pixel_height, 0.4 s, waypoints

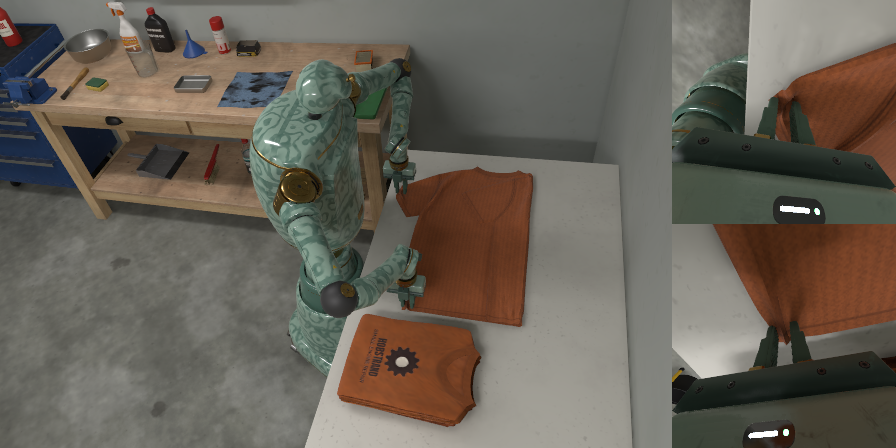R 13 1472 1067, 0 100 0, 96 0 -28, 18. L 34 1472 1580, 0 100 -1, 96 0 -29, 18. Base. Camera 1486, -10 71 70, 99 14 0

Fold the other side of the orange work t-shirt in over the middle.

R408303011501500500493 L401190011500500499491 B500500500
